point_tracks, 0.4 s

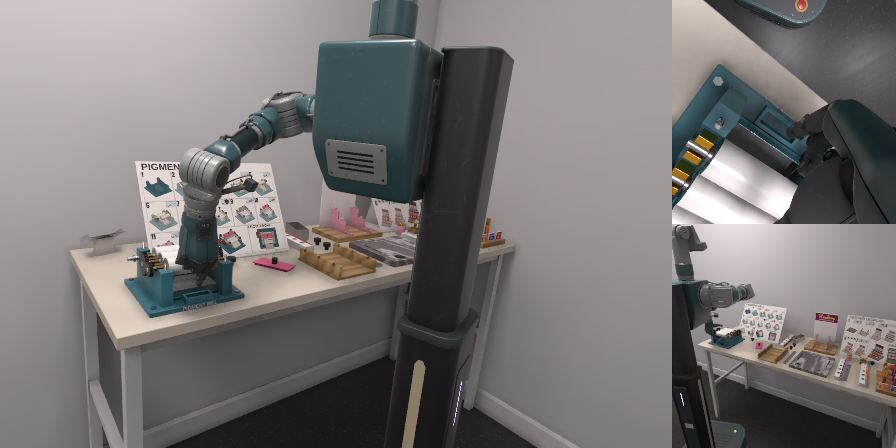R -308 73 882, -56 40 72, 32 91 -26, 69, tips 15 -12 123, 16 101 125, 6 44 77, -10 41 66, -21 39 59. Base. Camera 1213, 9 -97 -24
0: (211.8, 235.8, 0.796)
1: (187.9, 237.9, 0.894)
2: (197.6, 276.5, 0.871)
3: (0.015, -0.012, 0.123)
4: (0.016, 0.101, 0.125)
5: (0.006, 0.044, 0.077)
6: (-0.010, 0.041, 0.066)
7: (-0.021, 0.039, 0.059)
base: (0.000, 0.000, 0.000)

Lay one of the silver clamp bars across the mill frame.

0: (211.9, 234.1, 0.795)
1: (188.0, 236.4, 0.893)
2: (197.7, 275.2, 0.870)
4: (0.015, 0.105, 0.123)
5: (0.007, 0.043, 0.074)
7: (-0.022, 0.039, 0.058)
